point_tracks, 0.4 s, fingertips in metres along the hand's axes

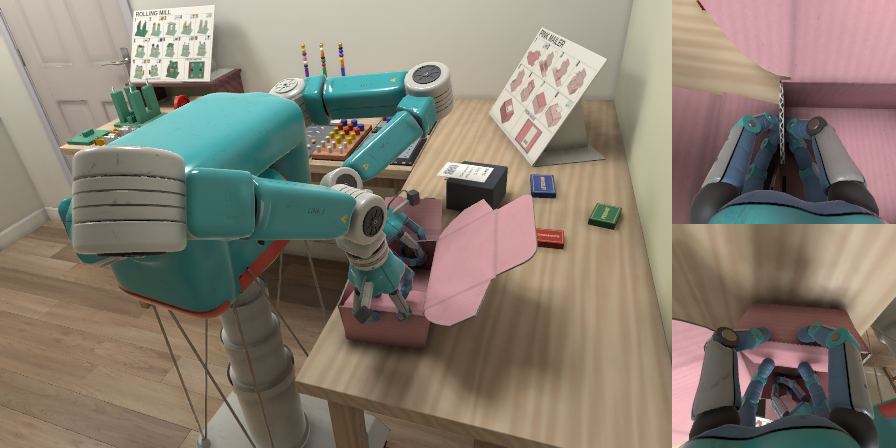R 86 130 783, 30 67 68, -53 -48 70, 49, tips 0 -29 122, 29 0 122, 0 33 122, -25 0 122. L 168 65 961, 74 63 21, 26 1 -97, 0, tips 0 6 122, 9 0 121, 0 -8 122, -7 0 123. Base. Camera 609, -11 -84 -52
0: (369.6, 257.1, 0.702)
1: (401.5, 316.4, 0.759)
2: (375.8, 291.2, 0.807)
3 thumb: (0.000, -0.029, 0.122)
4 index: (0.029, 0.000, 0.122)
5 middle: (0.000, 0.033, 0.122)
6 ring: (-0.025, 0.000, 0.122)
10: (375.5, 217.3, 0.935)
11: (421.8, 256.2, 0.951)
12: (417.4, 255.4, 0.970)
13 thumb: (0.000, 0.006, 0.122)
14 index: (0.009, 0.000, 0.121)
15 middle: (0.000, -0.008, 0.122)
16 ring: (-0.007, 0.000, 0.123)
base: (0.000, 0.000, 0.000)

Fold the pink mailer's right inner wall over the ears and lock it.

0: (371.4, 264.7, 0.704)
1: (403.8, 324.0, 0.760)
2: (376.9, 297.4, 0.810)
3 thumb: (0.000, -0.030, 0.123)
4 index: (0.031, 0.001, 0.123)
5 middle: (0.000, 0.035, 0.122)
6 ring: (-0.029, 0.000, 0.123)
10: (371.9, 223.3, 0.945)
11: (420.8, 259.2, 0.955)
12: (416.9, 258.7, 0.974)
13 thumb: (0.000, -0.015, 0.106)
14 index: (-0.021, 0.000, 0.098)
15 middle: (0.000, 0.021, 0.097)
16 ring: (0.024, 0.000, 0.096)
